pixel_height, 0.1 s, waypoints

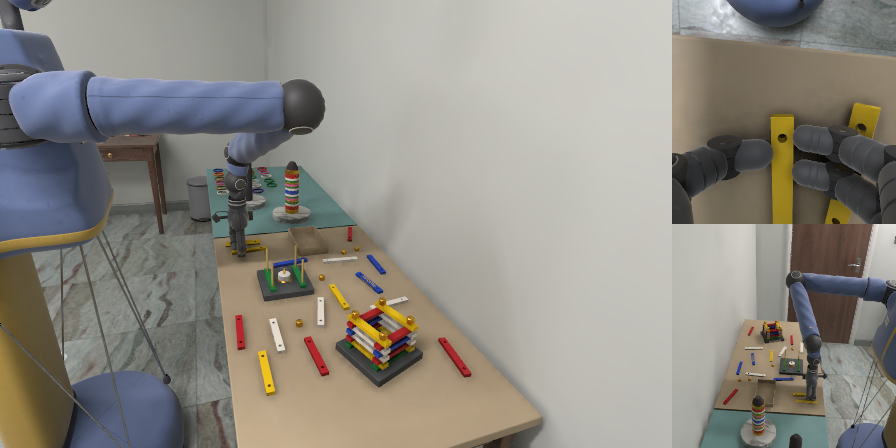R -311 641 1190, 0 100 1, -36 -1 93, 15, tips 0 -20 158, 15 16 160, -15 18 159. Base. Camera 644, 2 40 92, 100 -5 0

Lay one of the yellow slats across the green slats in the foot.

R239250007499500500485t500505498i500498498m500497499 B500500500
